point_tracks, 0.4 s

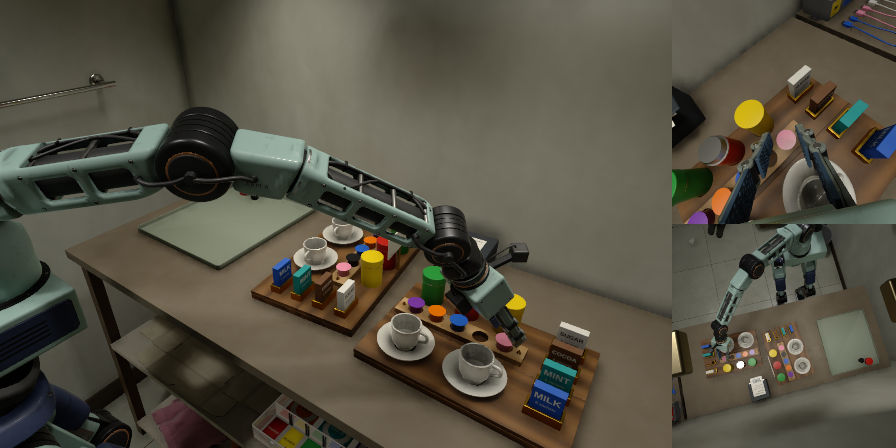R 306 186 812, 53 60 59, 40 44 -81, 42. Base. Camera 1424, -1 -87 -49
0: (481.8, 292.1, 0.741)
1: (492.7, 315.7, 0.837)
2: (516.7, 337.1, 0.787)
base: (0.000, 0.000, 0.000)

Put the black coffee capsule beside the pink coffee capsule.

0: (474.0, 243.0, 0.719)
1: (485.5, 272.7, 0.815)
2: (510.3, 291.6, 0.766)
